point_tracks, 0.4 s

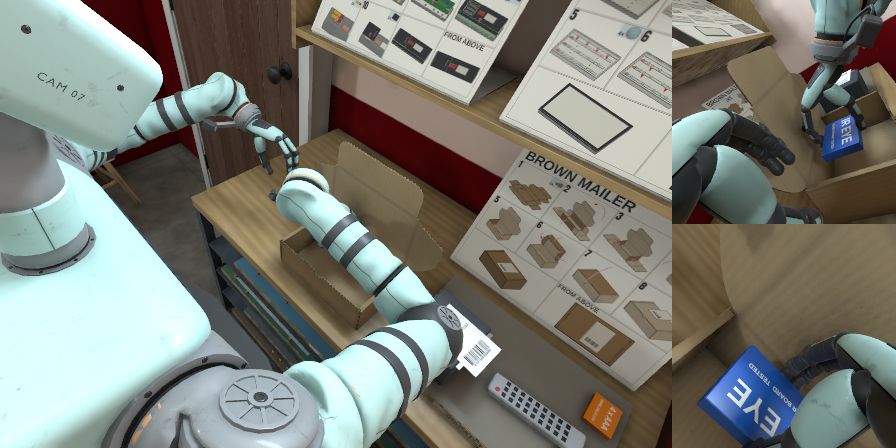R -5 25 789, -7 70 71, 72 -46 52, 54, tips 13 7 105, 18 73 105, 4 74 105. L -125 -123 822, 22 90 38, -89 3 45, 40, tips 13 -13 104, 18 -65 105, 4 -66 106. Base. Camera 1536, 7 -69 -72
0: (336.5, 192.3, 0.704)
1: (319.8, 243.3, 0.770)
2: (344.7, 226.7, 0.809)
3: (0.013, 0.007, 0.105)
4: (0.018, 0.073, 0.105)
5: (0.004, 0.074, 0.105)
10: (263.0, 113.2, 0.776)
11: (267.9, 169.0, 0.835)
12: (290.1, 166.5, 0.808)
13: (0.013, -0.013, 0.104)
14: (0.018, -0.065, 0.105)
15: (0.004, -0.066, 0.106)
base: (0.000, 0.000, 0.000)

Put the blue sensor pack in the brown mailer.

0: (332.3, 217.4, 0.758)
1: (319.5, 261.0, 0.829)
2: (338.1, 247.6, 0.859)
3: (0.014, 0.026, 0.103)
4: (0.017, 0.059, 0.105)
5: (0.004, 0.066, 0.104)
10: (263.4, 113.3, 0.775)
11: (268.2, 169.2, 0.834)
12: (290.6, 166.7, 0.807)
13: (0.013, -0.012, 0.105)
